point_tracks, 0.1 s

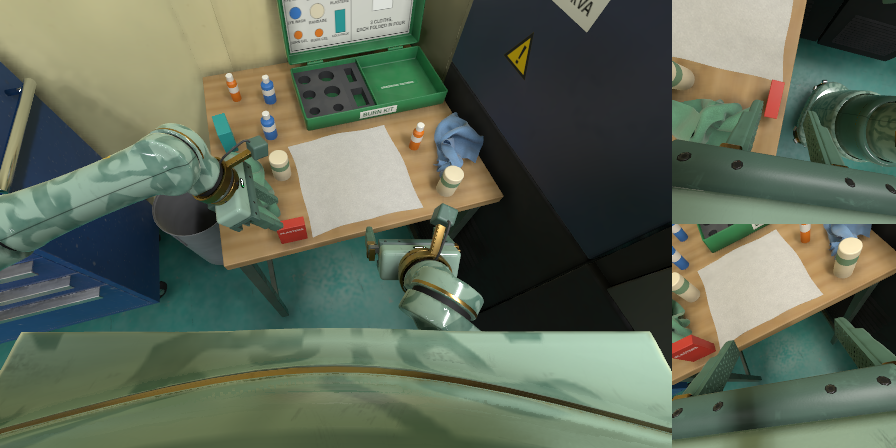R 120 19 545, 1 -36 93, 100 1 0, 110. L -118 -22 571, 45 29 84, 26 86 -44, 48. Base. Head 0 63. Camera 652, 0 -45 -89
0: (419.4, 266.3, 0.433)
1: (366.1, 233.0, 0.545)
2: (438.9, 233.8, 0.545)
10: (222.8, 185.7, 0.470)
11: (274.9, 226.8, 0.556)
12: (268.7, 196.1, 0.586)
base: (0.000, 0.000, 0.000)
head: (-0.001, 1.099)

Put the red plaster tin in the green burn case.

0: (419.3, 266.2, 0.433)
1: (366.0, 233.0, 0.546)
2: (438.8, 233.8, 0.545)
10: (231.5, 190.5, 0.496)
11: (279.8, 228.6, 0.582)
12: (273.8, 199.8, 0.611)
head: (-0.001, 1.096)
